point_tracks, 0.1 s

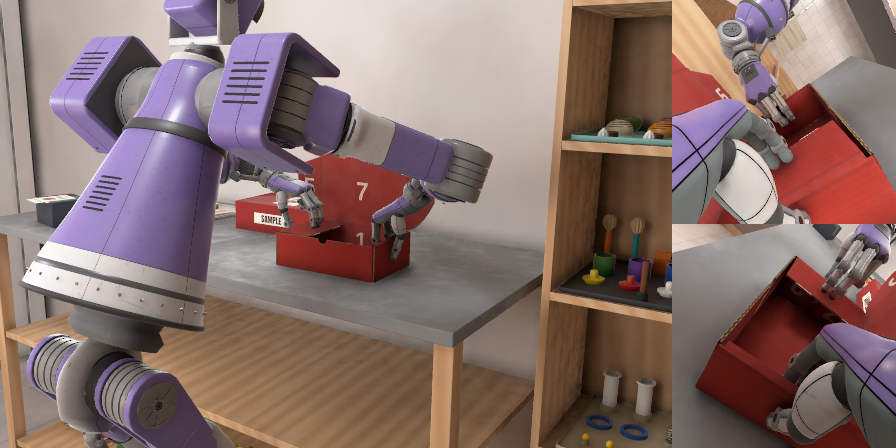R 116 66 1515, 1 97 23, -84 -12 53, 4, tips 15 35 124, 22 53 123, 5 54 121, -11 43 54. L -76 4 1624, 29 96 3, -81 23 54, 50, tips 15 -13 124, 23 -77 125, 6 -79 125, -10 -41 62. Base. Camera 433, 1 -98 -21
0: (387.9, 199.8, 1.487)
1: (392.2, 253.8, 1.508)
2: (382.8, 252.3, 1.521)
3: (0.015, 0.035, 0.124)
4: (0.022, 0.053, 0.123)
5: (0.005, 0.054, 0.121)
6: (-0.011, 0.043, 0.054)
10: (288.1, 176.0, 1.620)
11: (291.3, 227.8, 1.642)
12: (314.5, 221.2, 1.605)
13: (0.015, -0.013, 0.124)
14: (0.023, -0.077, 0.125)
15: (0.006, -0.079, 0.125)
16: (-0.010, -0.041, 0.062)
base: (0.000, 0.000, 0.000)

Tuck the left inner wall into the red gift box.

0: (388.5, 207.0, 1.491)
1: (391.1, 260.9, 1.511)
2: (383.2, 259.5, 1.522)
3: (0.019, 0.070, 0.107)
4: (0.021, 0.044, 0.119)
5: (0.005, 0.047, 0.119)
6: (-0.010, 0.043, 0.057)
10: (295.9, 178.5, 1.612)
11: (294.5, 229.2, 1.640)
12: (313.1, 227.8, 1.612)
13: (0.016, -0.019, 0.124)
15: (0.006, -0.076, 0.125)
16: (-0.010, -0.041, 0.063)
